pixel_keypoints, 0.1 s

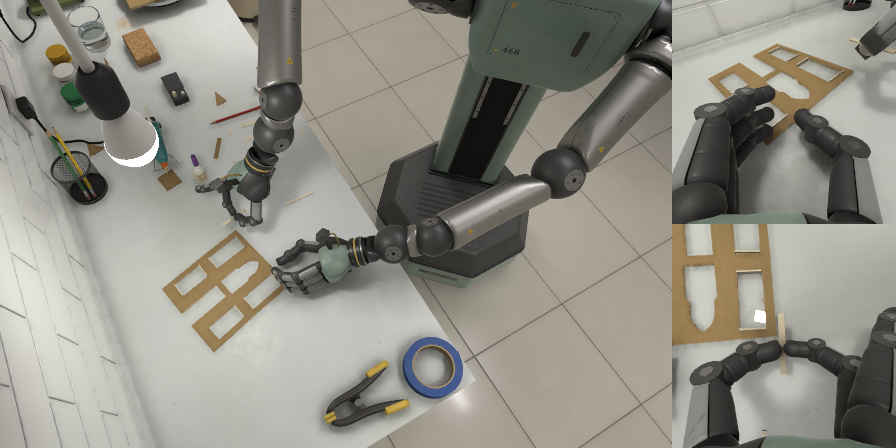R -221 -16 1038, -45 66 60, -68 -69 25, 1, tips 0 -11 129, 23 94 136, 0 7 131, -23 95 136. L -108 92 995, -95 22 23, -3 -77 64, 20, tips 0 20 145, 23 -18 147, 0 -18 147, -23 -18 147. Camera 962, 1 -46 -89

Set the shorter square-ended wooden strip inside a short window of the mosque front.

R400452482386517482381511480t500501500i500504496m500499499r500500500 L502549505449553508448581505t500500500i500500500m500500500r500501500
